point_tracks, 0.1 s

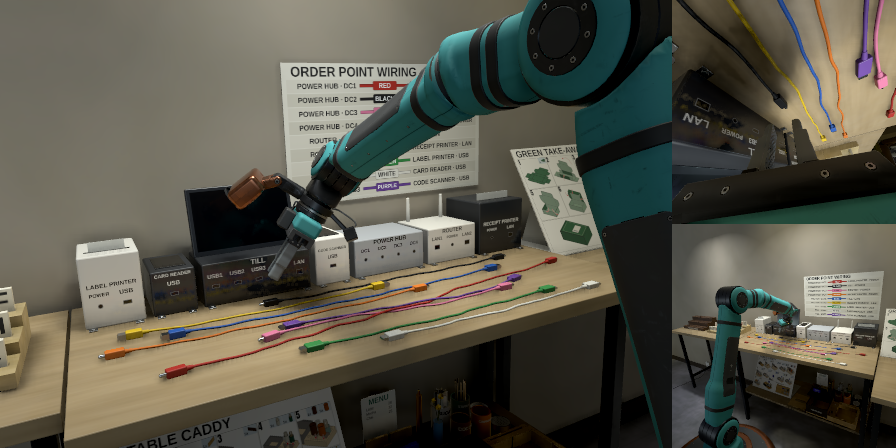R -114 88 961, -53 85 7, 16 18 -97, 24. Camera 330, -5 -98 -19
0: (307.9, 215.8, 0.952)
1: (273.9, 266.9, 0.982)
2: (274.8, 273.1, 0.940)

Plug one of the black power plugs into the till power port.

0: (307.7, 217.7, 0.954)
1: (273.8, 268.7, 0.983)
2: (274.9, 275.1, 0.941)
